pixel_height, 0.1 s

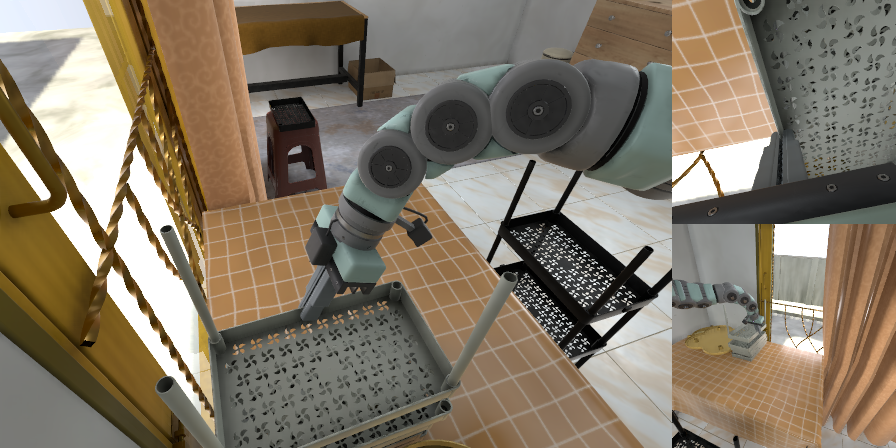R -34 424 285, -40 91 -13, 33 0 -94, 2. Base. Camera 614, 1 68 74, 100 -1 0

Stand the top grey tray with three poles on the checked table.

R312303190499503501498 B500500500
